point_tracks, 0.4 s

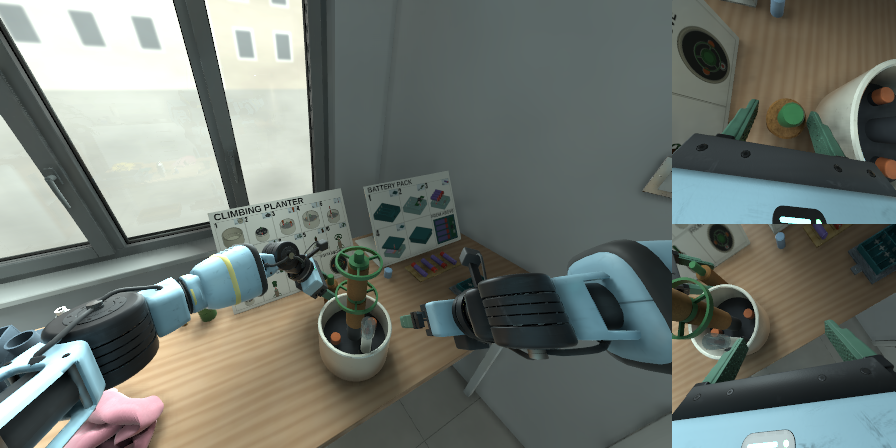R 191 183 437, -7 42 90, 99 -6 10, 108. L -10 194 668, 60 56 57, 33 48 -81, 68. Base. Camera 568, 0 -86 -52
0: (471.7, 313.9, 0.329)
1: (401.8, 321.0, 0.431)
2: (464.6, 314.2, 0.444)
10: (304.0, 270.7, 0.600)
11: (336.4, 300.0, 0.632)
12: (327.0, 278.4, 0.704)
base: (0.000, 0.000, 0.000)

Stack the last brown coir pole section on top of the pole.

0: (471.8, 314.0, 0.328)
1: (401.8, 321.1, 0.430)
2: (464.6, 314.3, 0.443)
10: (304.0, 270.7, 0.599)
11: (334.1, 294.6, 0.649)
12: (329.0, 283.0, 0.688)
